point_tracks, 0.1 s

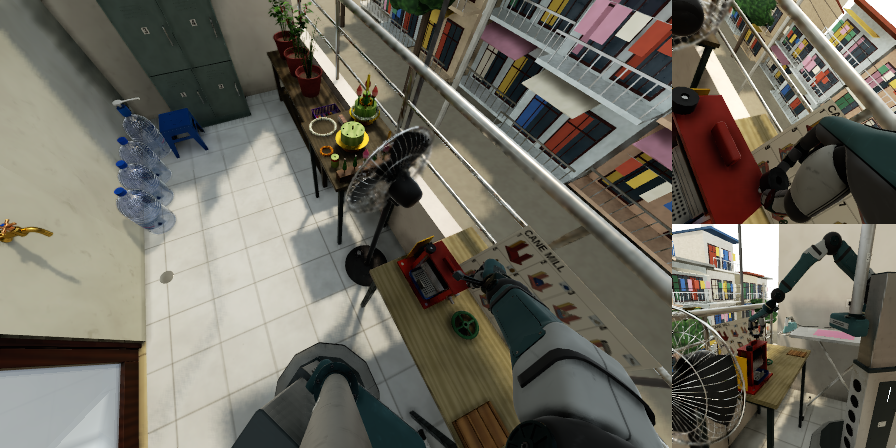R 413 165 681, 1 48 88, 68 -64 35, 13, tips 16 27 124, 15 65 125, 7 45 63. Base. Head 125 61. Camera 895, 0 -49 -87
0: (498.3, 265.5, 0.576)
1: (470.7, 282.3, 0.675)
2: (476.0, 274.2, 0.687)
3: (0.016, 0.027, 0.124)
4: (0.015, 0.065, 0.125)
5: (0.007, 0.045, 0.063)
base: (0.000, 0.000, 0.000)
head: (2.182, 1.064)

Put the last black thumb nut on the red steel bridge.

0: (496.7, 266.7, 0.582)
1: (470.6, 281.6, 0.683)
2: (473.8, 276.8, 0.690)
3: (0.016, 0.036, 0.122)
4: (0.017, 0.055, 0.122)
5: (0.007, 0.045, 0.062)
head: (2.180, 1.064)
